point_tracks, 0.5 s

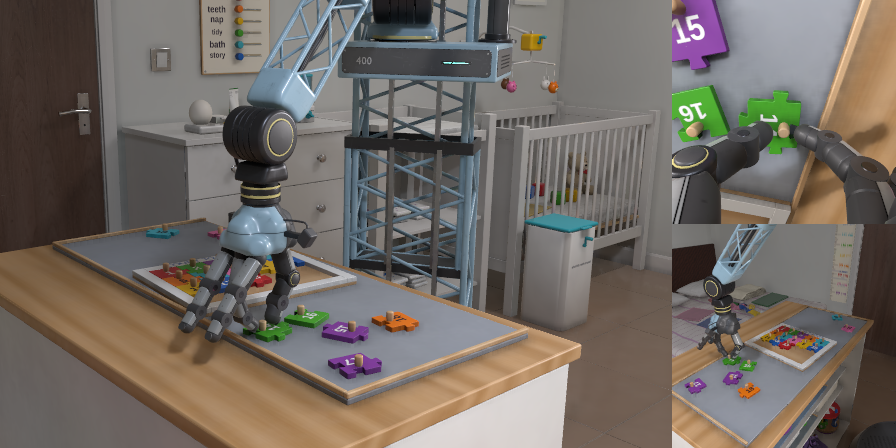R -114 139 1274, -1 97 24, -65 17 -74, 20, tips 0 -23 176, 30 124 157, 0 20 178, -30 121 160. Base. Camera 480, 1 -97 -24
0: (260.1, 237.9, 1.246)
1: (270.0, 310.1, 1.289)
2: (251.5, 316.7, 1.260)
3: (0.000, -0.023, 0.176)
4: (0.030, 0.124, 0.157)
5: (0.000, 0.020, 0.178)
6: (-0.030, 0.121, 0.160)
base: (0.000, 0.000, 0.000)

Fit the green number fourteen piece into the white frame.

0: (260.1, 239.3, 1.246)
1: (266.8, 312.6, 1.284)
2: (254.8, 316.9, 1.265)
3: (0.000, -0.017, 0.176)
4: (0.030, 0.124, 0.158)
5: (0.000, 0.014, 0.178)
6: (-0.030, 0.124, 0.157)
